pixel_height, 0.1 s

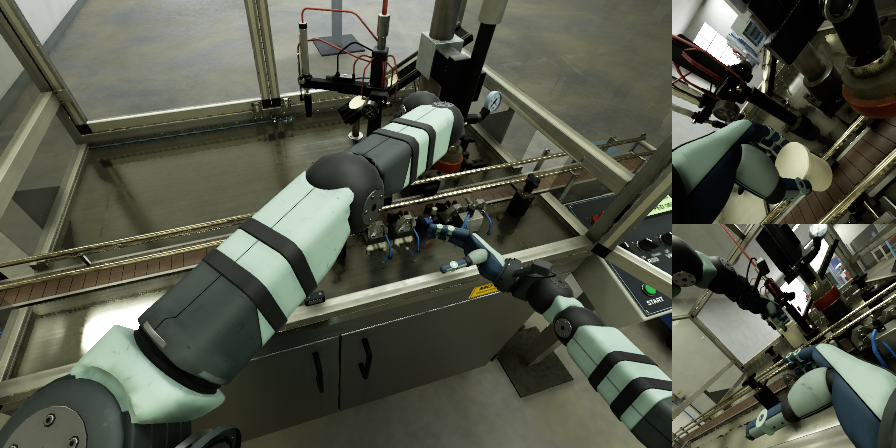R 194 506 392, -100 -4 -3, -3 0 100, 81, tips 13 -9 104, 18 87 105, 3 88 105, -10 88 102. L 127 469 604, 0 100 0, 26 0 -96, 46, tips 13 -8 104, 17 -67 106, 3 -67 105, -11 -61 103. Camera 624, 0 74 67, 100 0 0

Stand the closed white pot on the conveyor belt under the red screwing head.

R438247118t500500500i500500500m500500500r500500500 L395163152501500498485t504455484i500527493m501516495r501502499
